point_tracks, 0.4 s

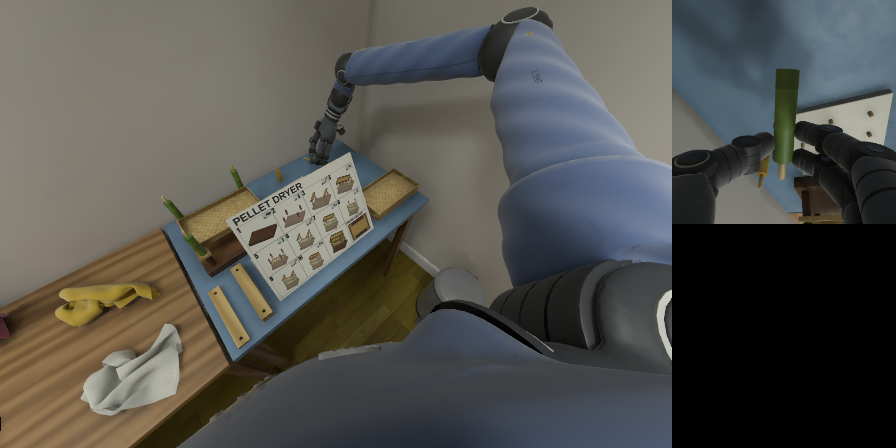R -96 -281 952, -44 67 60, 37 74 -56, 17, tips 0 -21 176, 15 19 178, -15 19 178. Base. Camera 1479, 0 -60 -80
0: (324.0, 131.2, 0.881)
1: (311.1, 154.5, 0.963)
2: (313.8, 159.6, 0.942)
3: (0.000, -0.021, 0.176)
4: (0.015, 0.019, 0.178)
5: (-0.015, 0.019, 0.178)
base: (0.000, 0.000, 0.000)

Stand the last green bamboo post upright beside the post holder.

0: (329.4, 131.4, 0.897)
1: (309.7, 152.4, 0.951)
2: (311.3, 155.4, 0.938)
3: (0.000, -0.011, 0.173)
4: (0.015, 0.012, 0.175)
5: (-0.015, 0.012, 0.175)
